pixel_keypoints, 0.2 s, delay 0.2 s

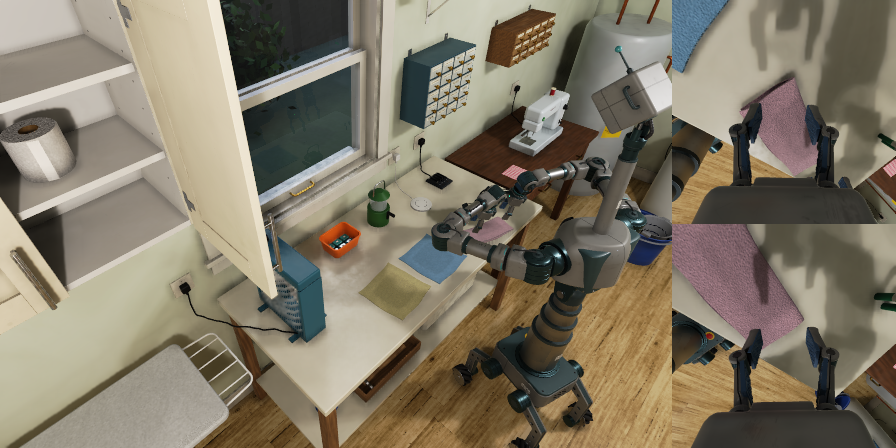R 793 -57 2029, -15 60 79, 6 -79 61, 57. L 638 3 1975, -14 58 81, 6 -81 59, 57. Base. Camera 1421, -3 -74 -67

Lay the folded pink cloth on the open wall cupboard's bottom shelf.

R678458502661489504666470505 L647479501639487504632508504 B500500500
